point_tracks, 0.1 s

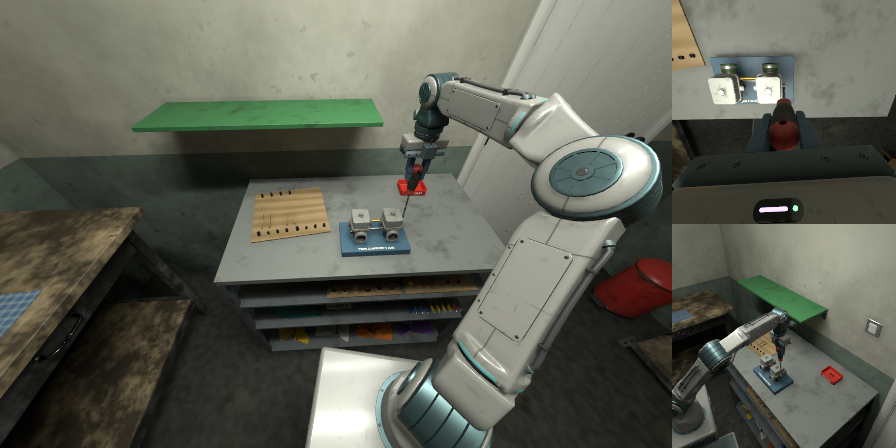R 234 -144 666, 0 70 71, 99 -9 9, 31. Camera 672, 0 -69 -72
0: (425.2, 135.2, 0.581)
1: (405.4, 175.3, 0.664)
2: (421.9, 174.1, 0.669)

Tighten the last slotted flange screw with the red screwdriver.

0: (425.2, 136.0, 0.580)
1: (406.9, 176.1, 0.663)
2: (420.7, 175.1, 0.667)
